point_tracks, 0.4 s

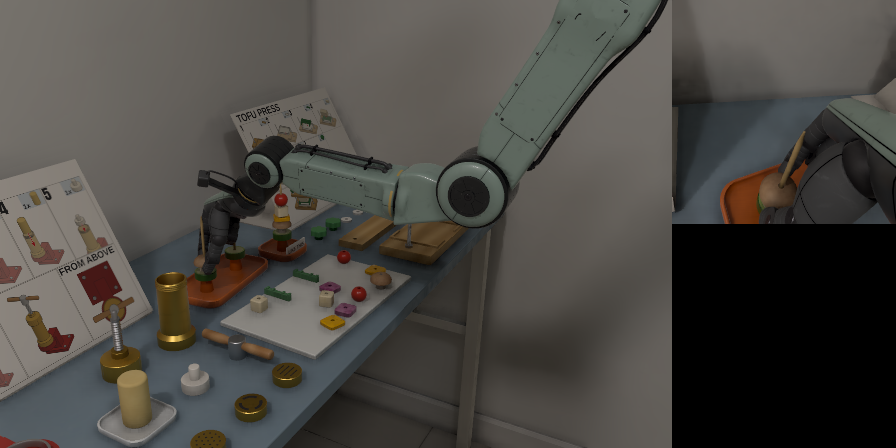R -242 64 1216, -33 92 22, -35 -34 87, 22, tips 20 27 148, 20 82 150, 8 54 76, -13 51 67. Camera 577, 0 -93 -36
0: (224.0, 197.9, 1.190)
1: (207.0, 261.8, 1.198)
2: (203.0, 253.2, 1.235)
3: (0.020, 0.027, 0.148)
4: (0.020, 0.082, 0.150)
5: (0.008, 0.054, 0.076)
6: (-0.013, 0.051, 0.067)

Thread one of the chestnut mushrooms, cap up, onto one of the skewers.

0: (224.0, 198.5, 1.191)
1: (207.2, 262.8, 1.197)
2: (202.8, 253.4, 1.237)
3: (0.020, 0.024, 0.149)
4: (0.020, 0.084, 0.150)
5: (0.008, 0.053, 0.076)
6: (-0.013, 0.051, 0.068)
